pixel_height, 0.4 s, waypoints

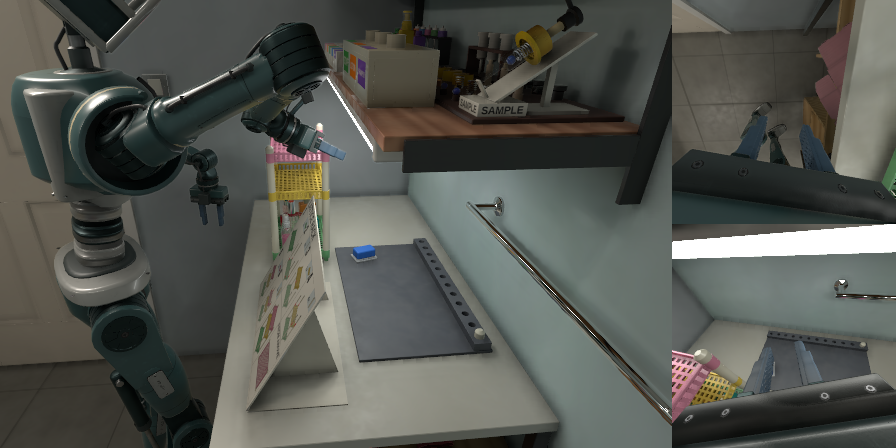R 2 291 982, 79 50 35, 45 -10 -89, 31. L -402 608 1266, 0 100 0, 99 0 -16, 46. Base. Camera 670, 0 44 90, 100 0 0

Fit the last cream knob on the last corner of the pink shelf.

R372201287499500504500 L212220062 B500500500
